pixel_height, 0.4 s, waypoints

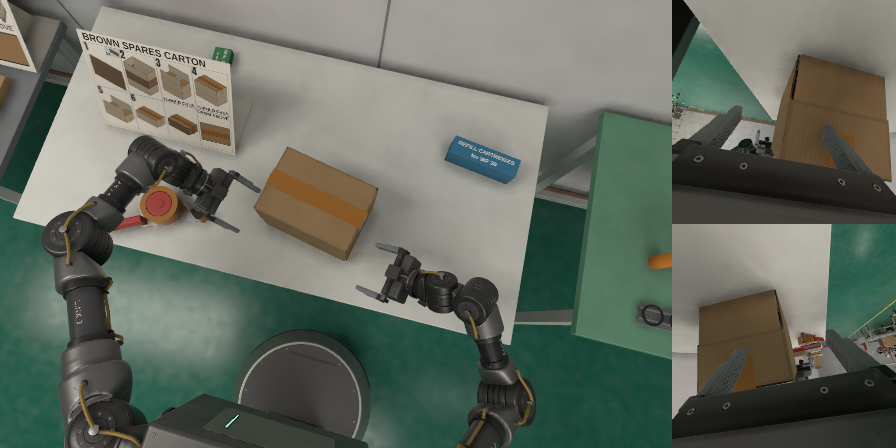R 88 1126 133, -71 62 34, -43 0 -90, 110. L -243 1128 289, 71 62 -33, 43 0 90, 110. Base. Camera 1271, 0 98 22, 100 0 0

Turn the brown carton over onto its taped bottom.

R370267146 L244208143 B556500500
